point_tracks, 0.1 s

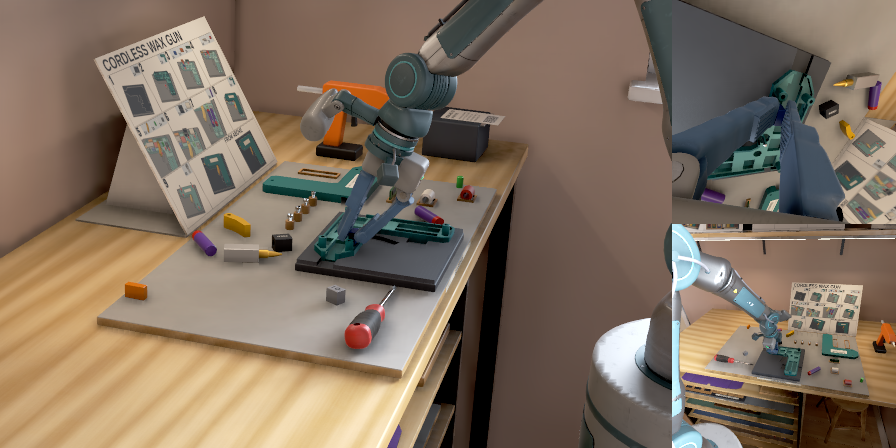R 20 12 1633, -39 83 40, -88 -46 11, 9. Base. Camera 628, 5 -94 -35
0: (382.2, 160.7, 1.585)
1: (357.5, 235.5, 1.631)
2: (340.2, 226.5, 1.634)
base: (0.000, 0.000, 0.000)

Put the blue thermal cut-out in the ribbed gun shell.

0: (382.8, 163.1, 1.587)
1: (355.1, 236.3, 1.633)
2: (343.0, 229.9, 1.635)
